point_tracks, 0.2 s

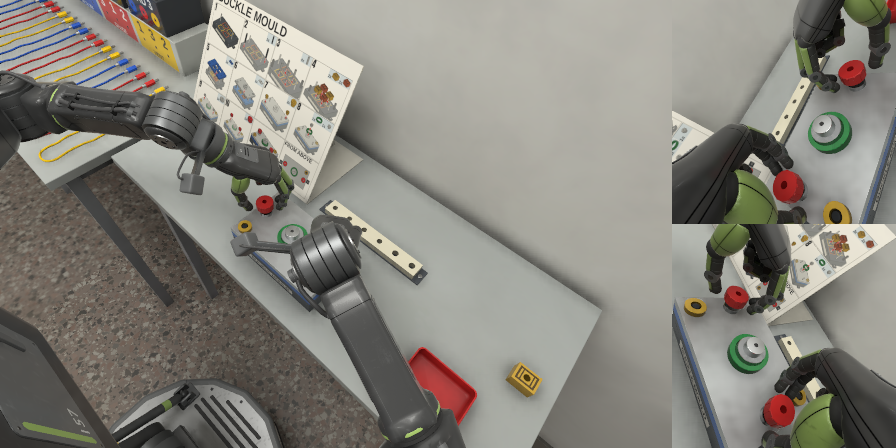R -23 64 638, -5 58 81, 13 -80 58, 41, tips 15 19 124, 24 75 125, 7 75 125, -10 40 67, -22 39 60. L -135 -39 703, -4 57 82, -98 15 -16, 41, tips 15 -19 124, 24 -75 126, 6 -75 125, -10 -40 67, -21 -39 60. Base. Camera 649, 4 -57 -82
0: (323.4, 219.5, 0.540)
1: (318.9, 276.9, 0.620)
2: (324.1, 246.0, 0.655)
3: (0.015, 0.019, 0.124)
4: (0.024, 0.075, 0.125)
5: (0.007, 0.075, 0.125)
6: (-0.010, 0.040, 0.067)
7: (-0.022, 0.039, 0.060)
10: (254.3, 156.2, 0.605)
11: (246.4, 204.4, 0.698)
12: (279.1, 199.8, 0.708)
13: (0.015, -0.019, 0.124)
14: (0.024, -0.075, 0.126)
15: (0.006, -0.075, 0.125)
16: (-0.010, -0.040, 0.067)
17: (-0.021, -0.039, 0.060)
base: (0.000, 0.000, 0.000)

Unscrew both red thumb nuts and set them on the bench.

0: (334.9, 229.5, 0.528)
1: (328.8, 286.7, 0.609)
2: (333.5, 254.7, 0.644)
6: (-0.010, 0.041, 0.066)
7: (-0.021, 0.039, 0.060)
10: (262.7, 146.2, 0.616)
11: (253.8, 194.8, 0.710)
12: (285.8, 190.5, 0.719)
15: (0.006, -0.075, 0.124)
16: (-0.010, -0.040, 0.066)
